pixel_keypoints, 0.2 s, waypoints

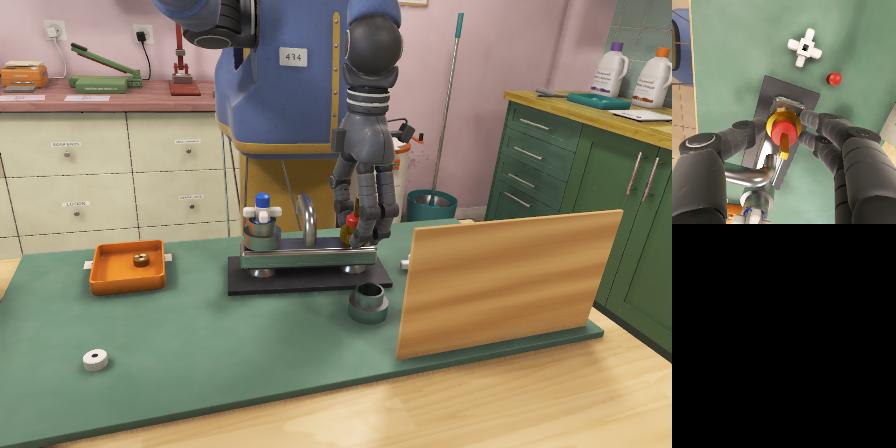R 31 2 759, -7 91 41, 44 40 -81, 43, tips 0 -35 176, 15 30 178, -15 30 178. Base. Camera 410, 6 -91 -41

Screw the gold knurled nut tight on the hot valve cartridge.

R527389500505489501535514500t500495500i500507500m500507500
